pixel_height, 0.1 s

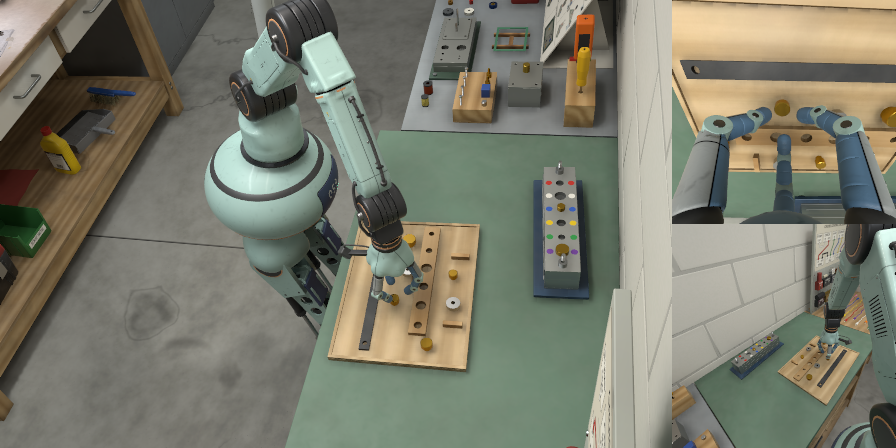R -76 1212 932, 0 100 1, 64 0 77, 34, tips 0 -25 147, 21 13 146, -22 13 147. Base. Camera 1270, -12 72 68, 99 16 0

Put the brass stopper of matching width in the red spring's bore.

R391289057500500501500t500500500i500500500m501500500 B500500500
